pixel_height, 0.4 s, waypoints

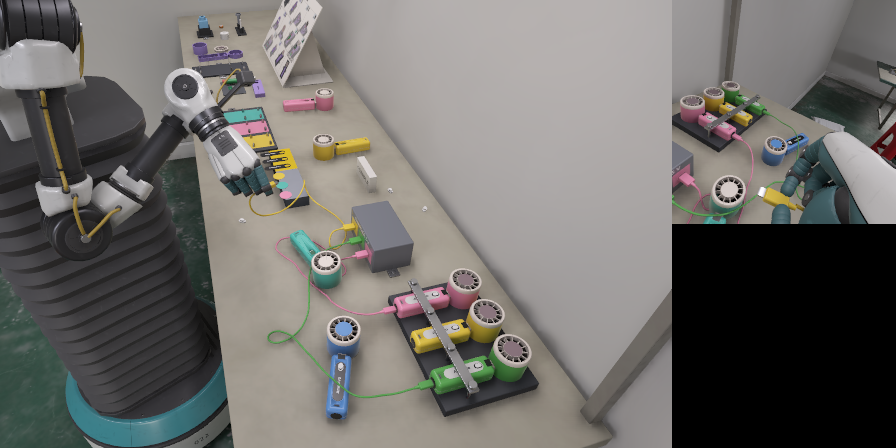R -122 524 688, 40 92 4, 43 -15 -89, 2, tips 18 34 106, 18 57 108, 7 45 63, -10 43 56, -22 42 51. Base. Camera 729, 1 66 75, 100 -1 0

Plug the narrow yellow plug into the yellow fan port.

R265190206500500500498t500502499i501495497m500500500r500500500l500500500 B461454443
